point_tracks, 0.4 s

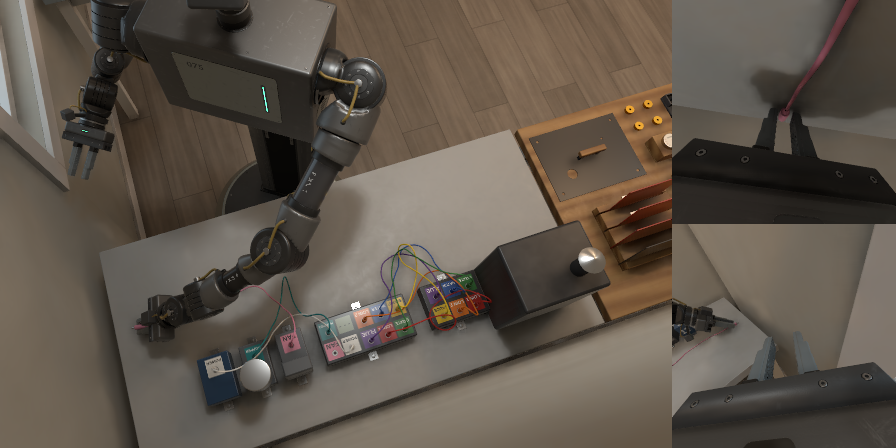R -657 -131 1421, -27 96 2, -96 -27 8, 26. L -507 267 1454, -71 32 62, 14 94 -32, 19. Base. Camera 1489, 2 -33 -94
0: (90.3, 126.5, 1.418)
1: (86.3, 174.3, 1.419)
2: (69.6, 169.5, 1.423)
10: (165.3, 315.4, 1.380)
11: (141.4, 332.7, 1.448)
12: (141.0, 317.8, 1.461)
base: (0.000, 0.000, 0.000)

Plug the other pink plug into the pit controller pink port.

0: (90.2, 126.4, 1.418)
1: (86.3, 174.2, 1.419)
2: (69.6, 169.4, 1.423)
10: (165.3, 315.3, 1.380)
11: (141.3, 329.0, 1.451)
12: (141.1, 321.4, 1.458)
